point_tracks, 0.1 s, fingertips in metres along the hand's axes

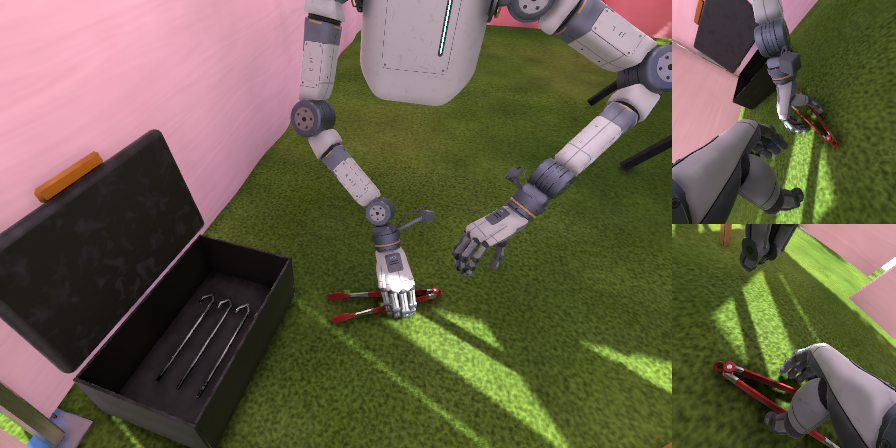R 162 177 906, 16 71 68, 15 67 -73, 58, tips 15 11 124, 21 83 125, 4 83 126, -13 83 121, -28 85 110. L 303 86 810, 1 89 45, 100 -5 8, 57, tips 15 -10 124, 21 -83 125, 4 -83 126, -12 -83 122, -28 -85 109. Camera 760, 1 -74 -67
0: (400.6, 264.9, 0.824)
1: (398.1, 284.2, 0.935)
2: (407.4, 310.4, 0.878)
3 thumb: (0.015, 0.011, 0.124)
4 index: (0.021, 0.083, 0.125)
5 middle: (0.004, 0.083, 0.126)
6 ring: (-0.013, 0.083, 0.121)
7 little: (-0.028, 0.085, 0.110)
10: (486.9, 212.6, 0.756)
11: (494.4, 262.4, 0.813)
12: (459.4, 264.3, 0.807)
13 thumb: (0.015, -0.010, 0.124)
14 index: (0.021, -0.083, 0.125)
15 middle: (0.004, -0.083, 0.126)
16 ring: (-0.012, -0.083, 0.122)
17 little: (-0.028, -0.085, 0.109)

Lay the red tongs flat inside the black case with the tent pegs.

0: (400.2, 267.3, 0.831)
1: (397.8, 286.2, 0.941)
2: (407.1, 312.5, 0.884)
3 thumb: (0.015, 0.010, 0.125)
4 index: (0.021, 0.084, 0.125)
5 middle: (0.004, 0.084, 0.125)
6 ring: (-0.012, 0.083, 0.122)
7 little: (-0.027, 0.085, 0.110)
13 thumb: (0.015, -0.011, 0.124)
17 little: (-0.027, -0.085, 0.109)
